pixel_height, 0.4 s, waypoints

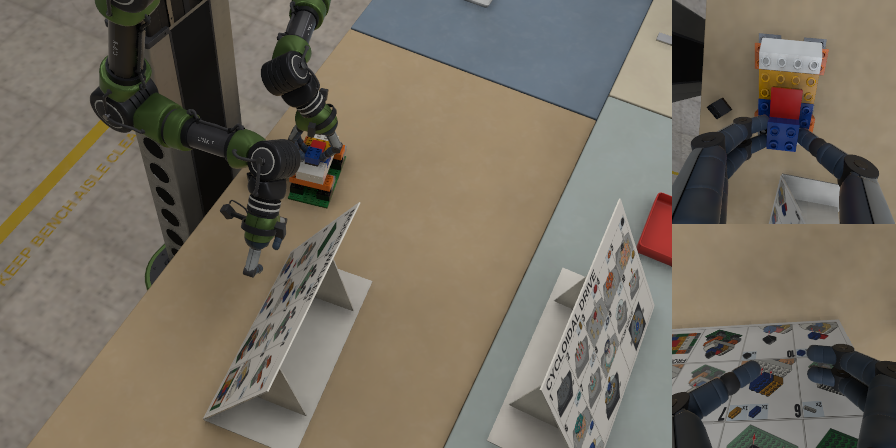R -113 1372 890, 0 100 0, 34 0 94, 44, tips 0 -31 129, 12 30 130, -12 30 130. L -21 1409 1192, -4 100 2, 96 5 -28, 27, tips 0 21 144, 12 -23 147, -12 -23 146. Base. Camera 1536, 2 82 58, 100 -2 0

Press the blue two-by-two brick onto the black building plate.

R264258163500500500501t500500500i500500500m500500500 L309143160497489501519t500513501i500488500m500488500 B500500500
